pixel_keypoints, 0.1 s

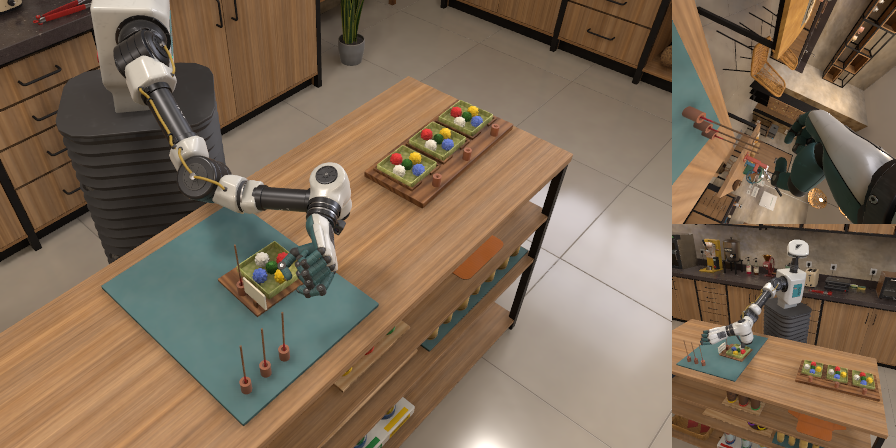R -85 114 1157, -74 64 -22, 63 55 -55, 13, tips 17 27 106, 18 66 107, 6 44 74, -10 41 66, -21 39 59. Base. Camera 1095, 0 -71 -71

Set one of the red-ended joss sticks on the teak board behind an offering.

R494556493437608488449627485t500500500i500500500m500500499r500500500l500500500
